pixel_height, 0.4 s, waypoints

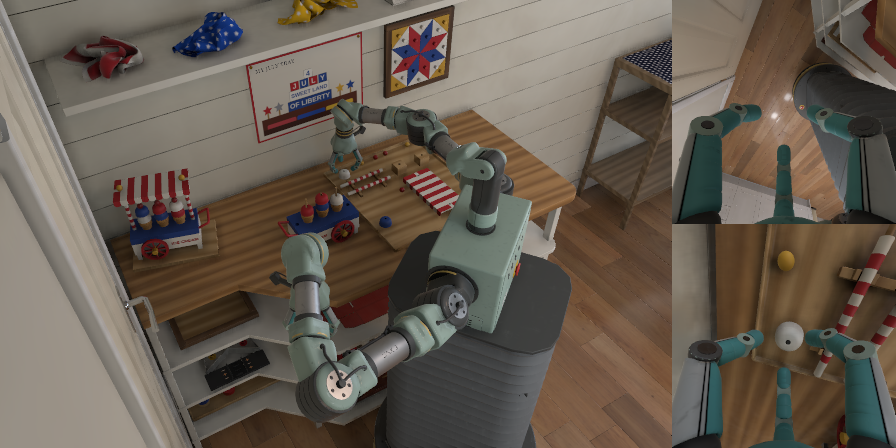R -34 1339 1743, -6 99 10, 23 12 -97, 55, tips 0 -35 146, 31 18 146, -31 17 146. L -103 1116 859, 0 100 0, 1 0 100, 60, tips 0 38 147, 33 -18 146, -33 -19 147. Base. Camera 1395, -3 68 73, 100 4 0

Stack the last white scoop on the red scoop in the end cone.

R343172023500500499501t500500500i500500500m500500500 L312325278500500500501t500500499i500500500m500501500
